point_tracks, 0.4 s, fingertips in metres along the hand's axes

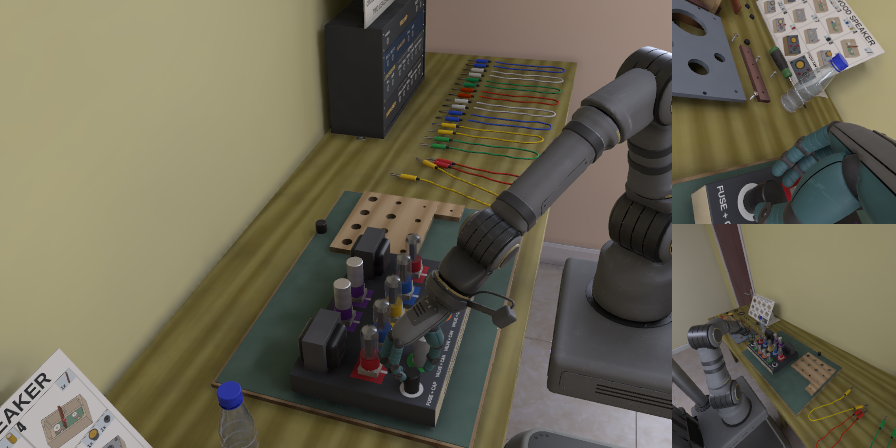R 109 202 919, 7 82 56, -97 19 -16, 27, tips 13 20 104, 18 59 105, 3 59 105. Base. Camera 781, -5 -83 -55
0: (412.4, 302.8, 0.852)
1: (429.0, 364.0, 0.923)
2: (397.1, 371.6, 0.916)
3 thumb: (0.013, 0.020, 0.104)
4 index: (0.018, 0.059, 0.105)
5 middle: (0.003, 0.059, 0.105)
base: (0.000, 0.000, 0.000)

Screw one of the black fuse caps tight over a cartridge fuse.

0: (412.5, 300.6, 0.853)
1: (420.3, 356.1, 0.935)
2: (402.9, 376.6, 0.905)
3 thumb: (0.013, 0.019, 0.104)
4 index: (0.017, 0.059, 0.105)
5 middle: (0.003, 0.058, 0.105)
